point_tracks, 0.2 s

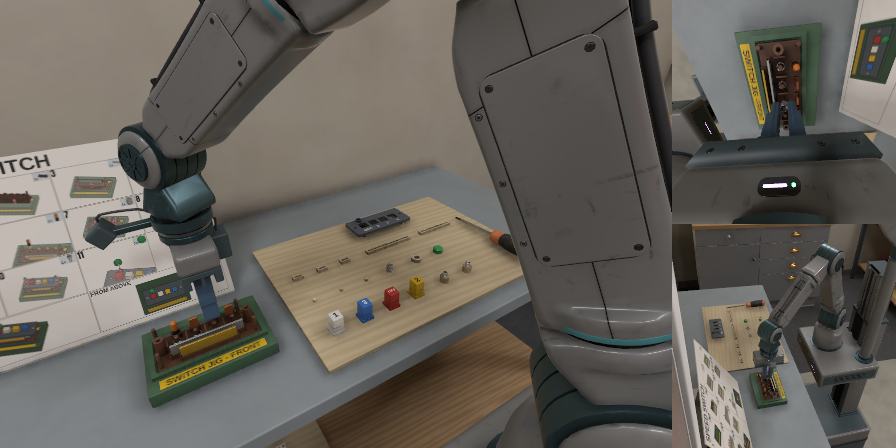R -178 115 502, 5 87 49, -48 -41 77, 11. Camera 1270, -4 -87 -49
0: (186.6, 231.9, 0.443)
1: (210.6, 311.9, 0.490)
2: (205.9, 298.9, 0.514)

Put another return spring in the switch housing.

0: (187.8, 231.9, 0.443)
1: (210.8, 309.4, 0.494)
2: (207.8, 301.1, 0.510)
